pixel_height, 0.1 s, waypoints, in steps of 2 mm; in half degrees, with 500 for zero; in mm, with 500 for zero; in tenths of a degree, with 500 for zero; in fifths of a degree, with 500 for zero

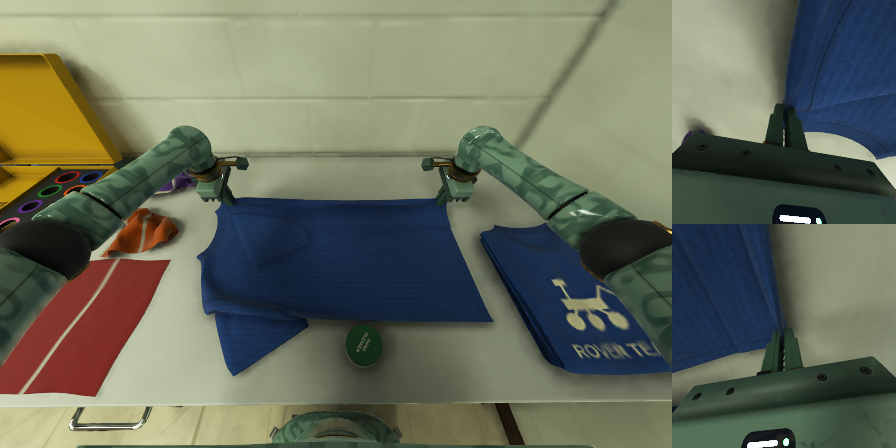R 310 454 492, 0 97 23, -1 -23 97, 4. L -314 453 491, 0 97 22, 1 22 -97, 4. Base. Head 0 49. Camera 1301, 0 75 66, 100 0 0

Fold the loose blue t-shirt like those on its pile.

R436200416497500499498 L232200416500500500499 B500500500 E495499
